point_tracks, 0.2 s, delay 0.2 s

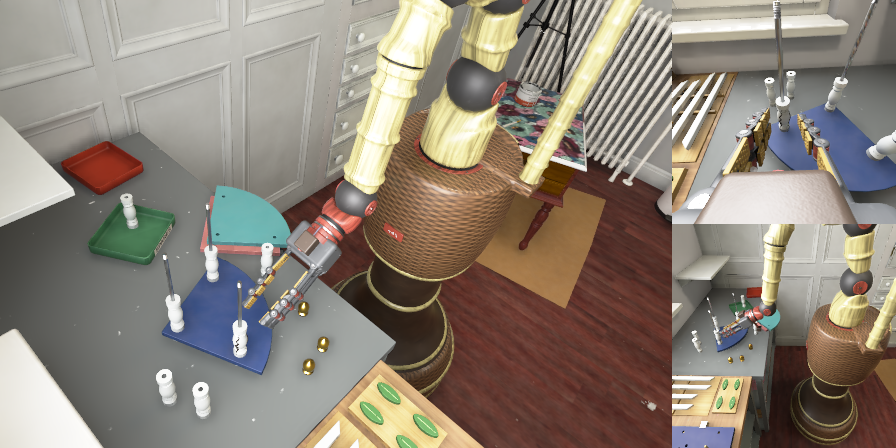R -139 157 871, -64 75 -13, -73 -55 40, 44. Base. Camera 1628, 14 -70 -70
0: (302.9, 257.9, 0.887)
1: (272.8, 317.5, 0.858)
2: (250.0, 296.1, 0.884)
base: (0.000, 0.000, 0.000)

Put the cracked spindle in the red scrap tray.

0: (295.5, 266.2, 0.885)
1: (265.4, 326.3, 0.857)
2: (242.9, 304.7, 0.883)
